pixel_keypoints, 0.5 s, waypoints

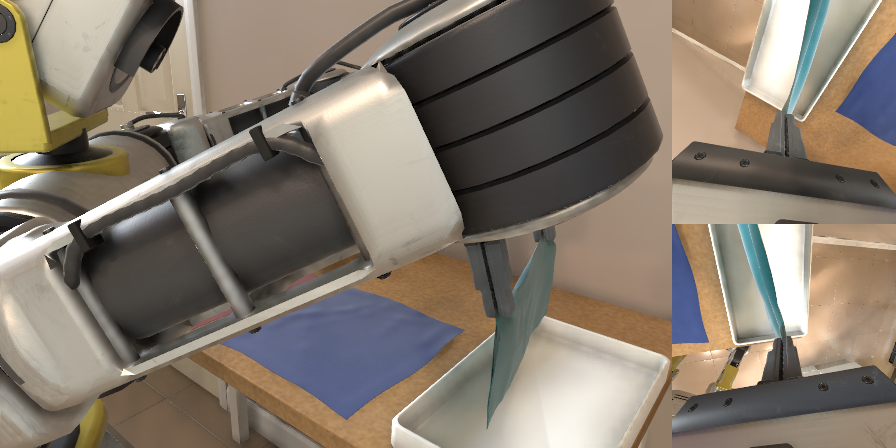R 155 74 514, 26 95 18, 83 -12 -55, 2. L 270 9 701, 25 95 18, -83 11 55, 2. Base. Camera 426, 0 -94 -33

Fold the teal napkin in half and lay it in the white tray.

R676456468706647438725645436 L755394440777538420792536418 B500500500
